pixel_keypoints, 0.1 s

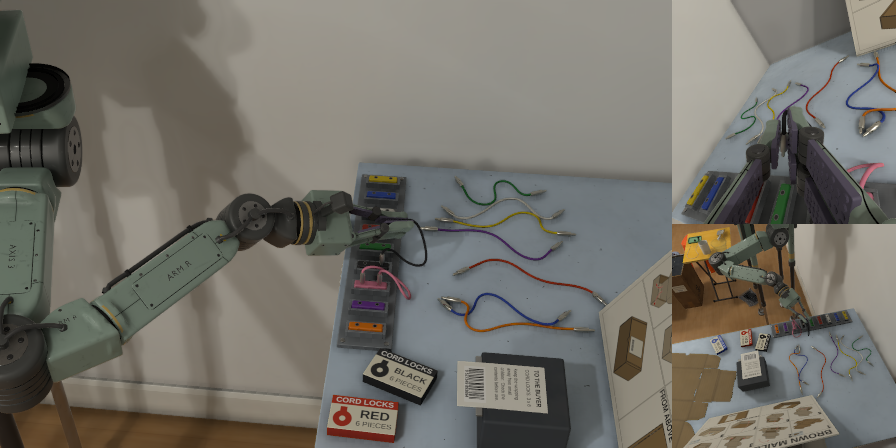R 92 -1 1422, 90 0 44, 17 92 -36, 6. Base. Camera 1015, 0 -77 -64

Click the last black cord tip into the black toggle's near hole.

R467521506538494500543508499 B500500500
